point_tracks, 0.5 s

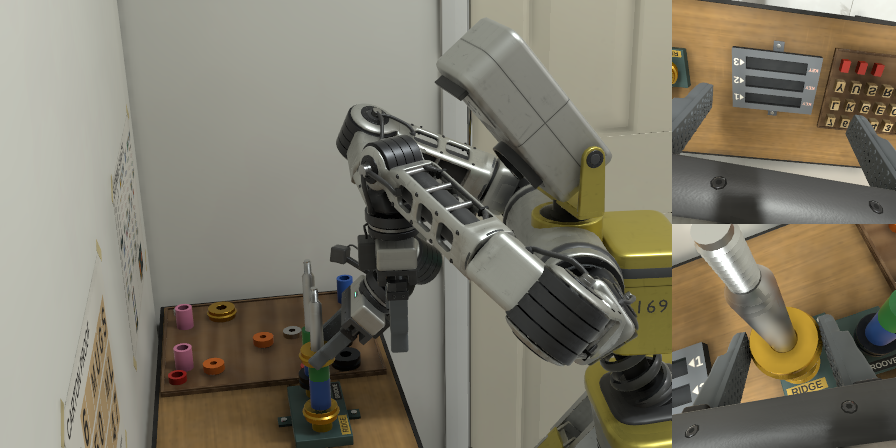R -26 192 1647, -69 67 28, 1 -38 93, 56. L 77 121 1364, 5 93 37, 1 37 -93, 110. Base. Camera 945, -5 -93 -37
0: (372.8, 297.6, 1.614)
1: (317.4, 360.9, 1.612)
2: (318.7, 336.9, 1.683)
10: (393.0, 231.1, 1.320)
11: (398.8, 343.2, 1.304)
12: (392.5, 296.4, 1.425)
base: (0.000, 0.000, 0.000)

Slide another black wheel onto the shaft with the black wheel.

0: (374.3, 295.3, 1.613)
1: (319.7, 361.5, 1.606)
2: (321.1, 333.7, 1.688)
